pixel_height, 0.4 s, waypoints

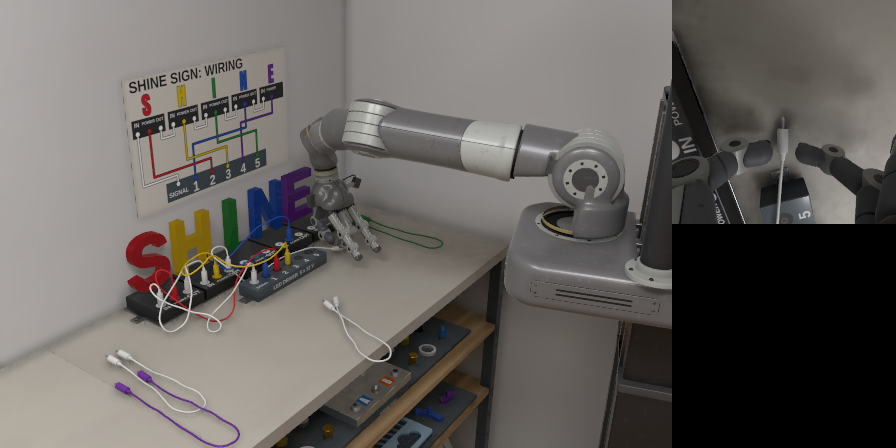R -2 780 1686, 13 99 -3, 61 -10 -79, 22, tips 0 -24 158, 30 123 159, 0 22 160, -30 125 157. Base. Camera 804, 0 40 92, 100 1 0

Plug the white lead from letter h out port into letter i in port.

R336249006500496501501t500500500i500502498m500501500r500500500 B500500500
